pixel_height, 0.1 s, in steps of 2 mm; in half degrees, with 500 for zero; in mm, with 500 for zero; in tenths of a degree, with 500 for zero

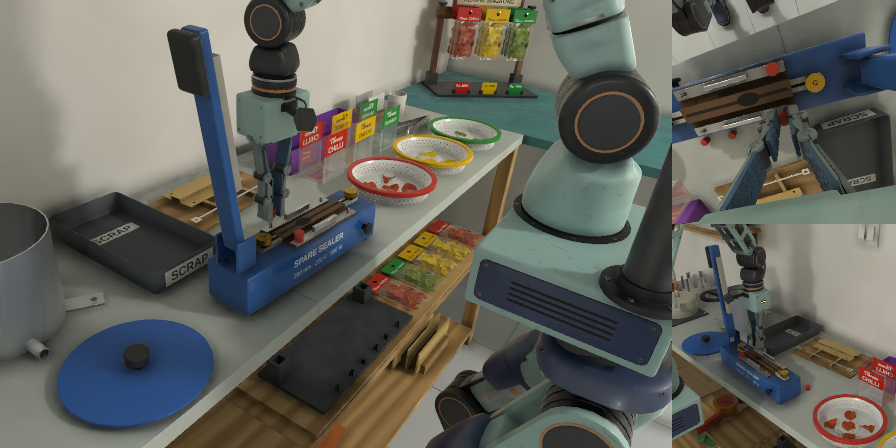R -74 410 783, -1 100 0, -61 -1 -80, 14. Base. Camera 1307, 3 49 87, 100 -7 0

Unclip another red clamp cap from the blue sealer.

R274191454500500500494 B500500500
